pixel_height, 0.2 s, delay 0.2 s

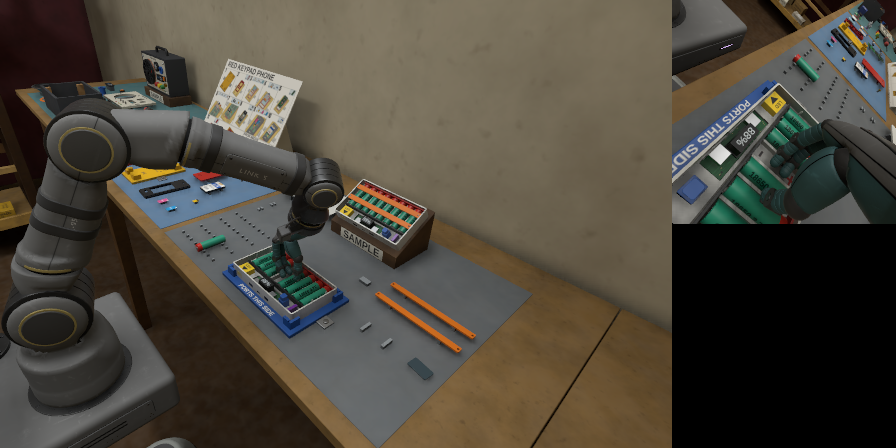R -60 476 597, 13 97 -20, -64 24 73, 20, tips 12 22 104, 21 55 106, 5 54 104. Base. Camera 508, 3 52 86, 100 -6 0

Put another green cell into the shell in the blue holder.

R289269040500500500505t501498500i500500500m500507501 B500500500
